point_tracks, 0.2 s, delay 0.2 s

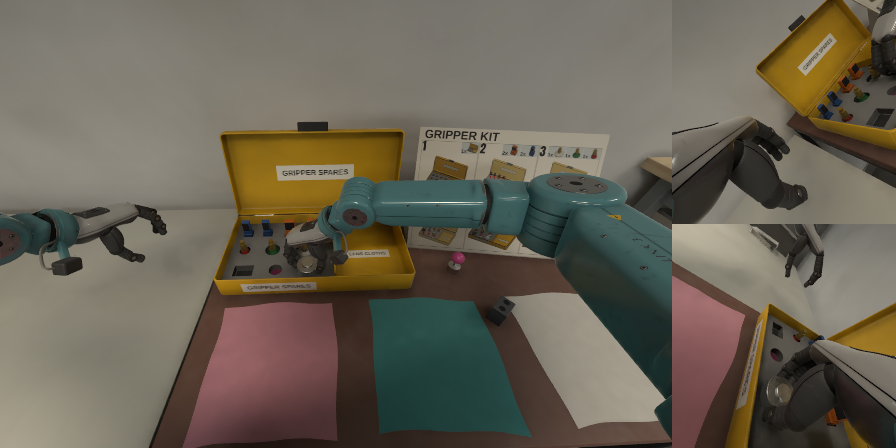R -67 93 582, -1 75 66, -92 -26 29, 40, tips 15 18 124, 21 72 125, 4 73 125. L -387 38 532, 7 55 83, -26 81 -52, 50, tips 15 -14 125, 21 -79 126, 4 -80 126. Base. Head -14 41. Camera 497, 0 -75 -66
0: (301.5, 224.5, 0.503)
1: (317.5, 268.3, 0.573)
2: (294.1, 260.2, 0.591)
3: (0.015, 0.018, 0.124)
4: (0.021, 0.072, 0.125)
5: (0.004, 0.073, 0.125)
10: (99.5, 206.4, 0.432)
11: (136.8, 256.6, 0.513)
12: (158.4, 227.6, 0.550)
13: (0.015, -0.014, 0.125)
14: (0.021, -0.079, 0.126)
15: (0.004, -0.080, 0.126)
base: (0.000, 0.000, 0.000)
head: (-0.250, 0.720)

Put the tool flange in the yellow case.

0: (301.5, 224.5, 0.503)
1: (318.0, 268.5, 0.573)
2: (293.6, 260.1, 0.591)
3: (0.015, 0.017, 0.124)
4: (0.021, 0.073, 0.125)
5: (0.004, 0.074, 0.125)
10: (99.4, 206.3, 0.432)
11: (136.7, 256.5, 0.513)
12: (158.3, 227.6, 0.550)
13: (0.015, -0.014, 0.124)
14: (0.021, -0.079, 0.125)
head: (-0.252, 0.720)
